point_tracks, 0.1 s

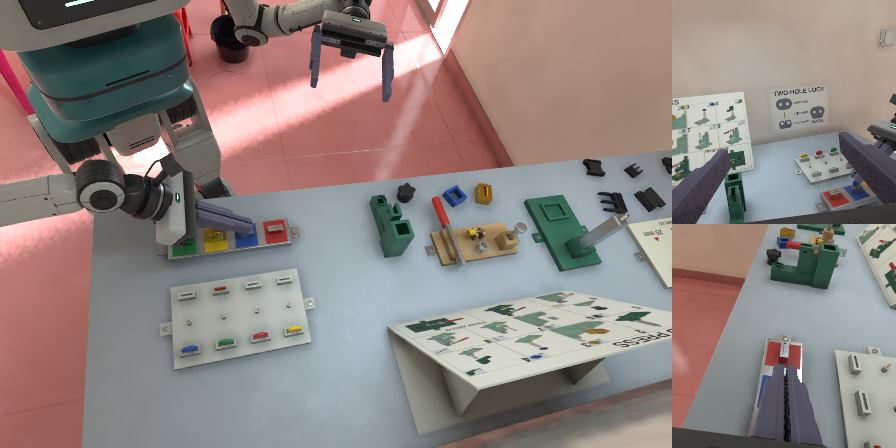R -179 2 780, 64 22 73, 22 86 -45, 2. L 29 -258 751, -4 90 -44, -97 -13 -18, 128. Base. Camera 1538, 15 -49 -86
0: (186.5, 208.8, 0.692)
1: (242.3, 219.1, 0.786)
2: (243.6, 229.1, 0.775)
10: (351.9, 40.3, 0.804)
11: (311.5, 77.0, 0.738)
12: (388.1, 92.6, 0.765)
base: (0.000, 0.000, 0.000)

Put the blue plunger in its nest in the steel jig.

0: (186.8, 209.5, 0.695)
1: (242.4, 220.3, 0.787)
2: (243.6, 229.2, 0.778)
10: (351.9, 40.3, 0.804)
11: (311.5, 77.1, 0.738)
12: (388.0, 92.7, 0.765)
